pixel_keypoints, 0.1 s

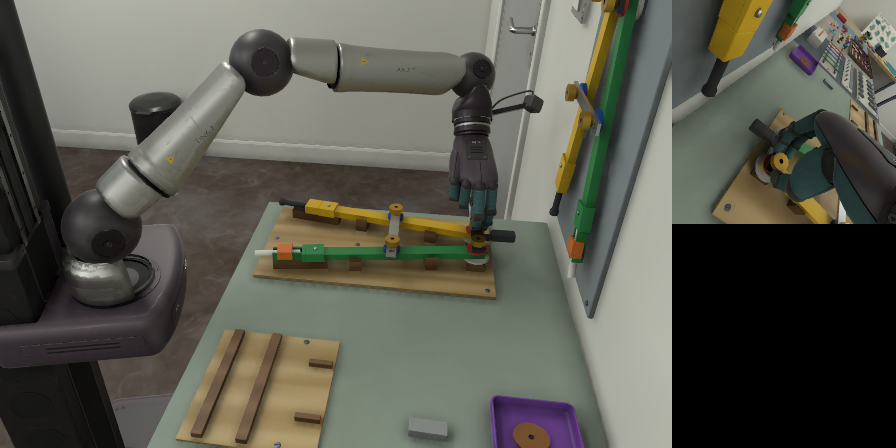R 240 -12 987, 2 84 54, -5 54 -84, 20, tips 13 29 124, 24 65 126, 6 65 125, -10 42 56, -22 42 51. Base. Camera 593, -1 -84 -54

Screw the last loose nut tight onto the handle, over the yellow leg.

R647390501628475505647499497t501492501i499508500m500508500r500500504l500499503 B500500500
